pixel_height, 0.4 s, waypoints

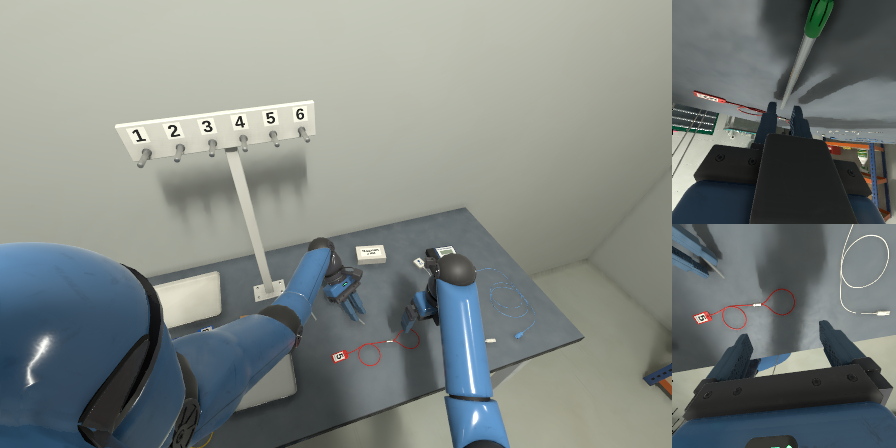R 223 713 375, -5 100 5, 97 3 24, 94. L 63 829 463, 48 74 -47, 70 0 71, 22. Base. Head 28 44. Camera 855, 0 70 71, 100 0 0

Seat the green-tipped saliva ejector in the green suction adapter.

R424321142 L356314017500500500497 B500500500
